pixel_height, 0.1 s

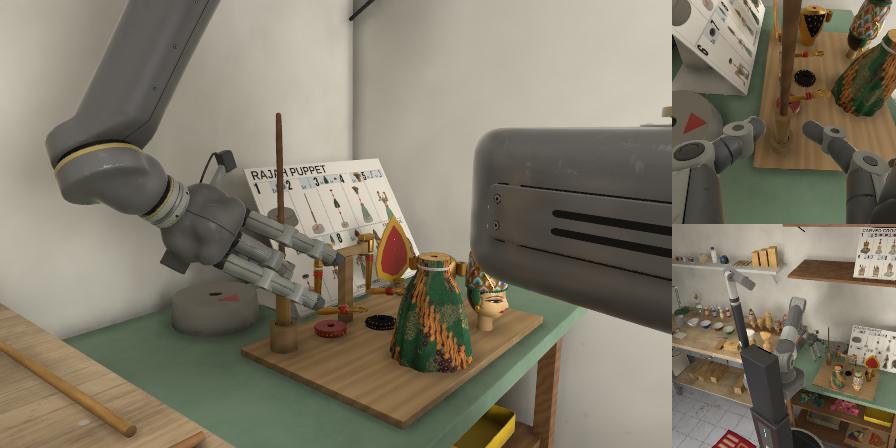R -101 198 713, 54 58 61, 75 0 -67, 39, tips 0 -32 176, 30 124 157, 0 30 178, -30 124 157. Base. Camera 347, 0 19 98, 100 0 0

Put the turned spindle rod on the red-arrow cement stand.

R275271136500499501501t500500500m500500500
